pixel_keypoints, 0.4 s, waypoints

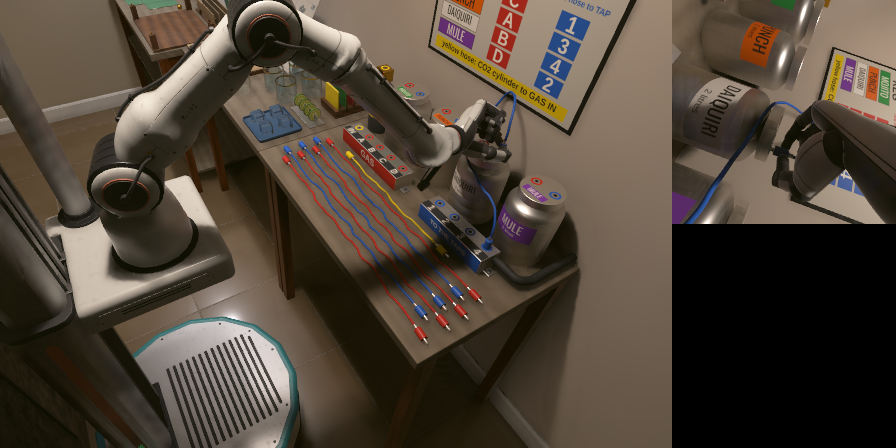R 420 -190 1074, 94 22 27, -1 -75 66, 1, tips 24 50 154, 27 81 156, 9 64 89, -14 61 79, -32 60 72. Base. Camera 866, 2 -69 -72

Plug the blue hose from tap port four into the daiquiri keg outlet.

R626371507668393510667388505t503516493i502483491m500500500r499500500l501500500 B500500500
